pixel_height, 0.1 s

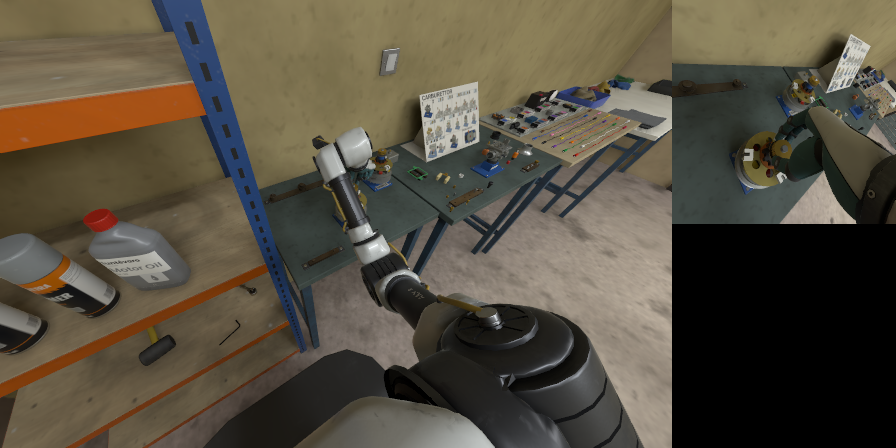R 59 453 588, -7 100 3, 38 0 92, 23, tips 15 28 124, 25 64 125, 6 68 125, -10 43 56, -22 42 51. Base. Head -31 46. Camera 611, 1 73 68, 100 -1 0

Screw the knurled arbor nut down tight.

R351185157500503500477t514540481i496481492m500477489r500499500l500500500 B500500500
